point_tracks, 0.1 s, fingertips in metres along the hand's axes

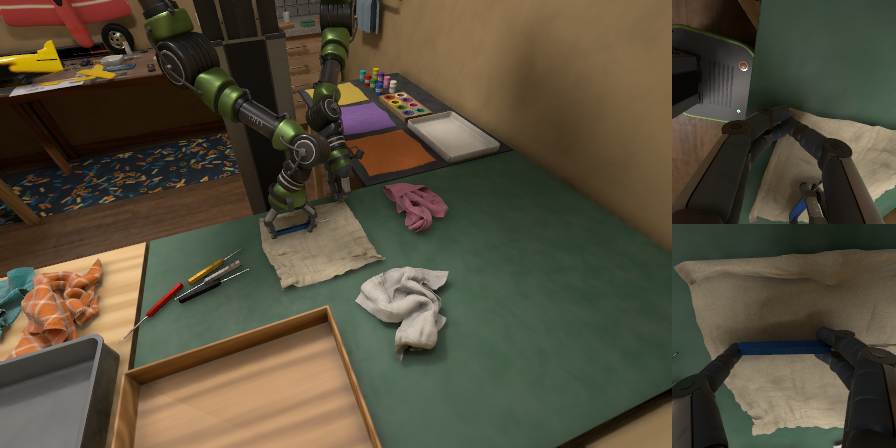R -114 14 822, 4 71 70, 95 -25 20, 79, tips 0 -54 145, 12 43 146, -12 41 146. L 15 -83 908, 7 77 63, 48 53 -70, 0, tips 0 5 146, 12 -2 147, -12 -3 147. Base. Camera 600, -4 -71 -70
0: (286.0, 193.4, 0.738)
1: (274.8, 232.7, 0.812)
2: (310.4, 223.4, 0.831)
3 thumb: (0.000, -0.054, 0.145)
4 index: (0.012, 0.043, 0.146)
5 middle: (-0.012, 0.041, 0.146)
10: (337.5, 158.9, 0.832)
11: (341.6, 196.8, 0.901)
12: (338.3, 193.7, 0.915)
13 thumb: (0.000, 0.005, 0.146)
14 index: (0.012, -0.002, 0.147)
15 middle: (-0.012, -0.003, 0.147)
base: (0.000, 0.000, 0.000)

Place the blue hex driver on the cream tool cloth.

0: (286.1, 194.3, 0.738)
1: (277.7, 232.8, 0.814)
2: (308.0, 224.9, 0.831)
3 thumb: (0.000, -0.044, 0.146)
4 index: (0.012, 0.034, 0.146)
5 middle: (-0.012, 0.035, 0.146)
10: (337.5, 158.9, 0.832)
11: (341.5, 196.8, 0.901)
12: (338.3, 193.7, 0.915)
13 thumb: (0.000, -0.023, 0.127)
14 index: (0.012, 0.020, 0.134)
15 middle: (-0.012, 0.019, 0.134)
